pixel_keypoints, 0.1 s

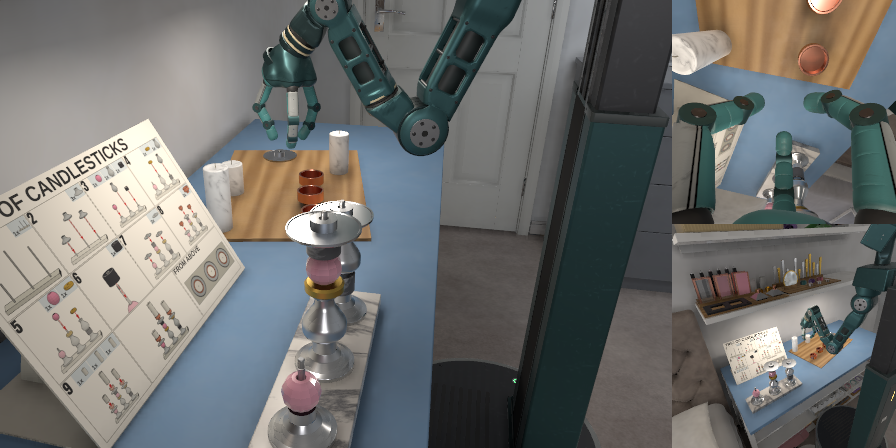R -86 -164 1034, -4 90 44, 95 18 -27, 45, tips 0 -30 153, 27 15 152, -26 15 153. Base. Camera 1285, 1 -89 -45

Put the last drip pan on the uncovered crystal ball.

R453282509435376509471384508t500500500i500501500m500500500 B500500500
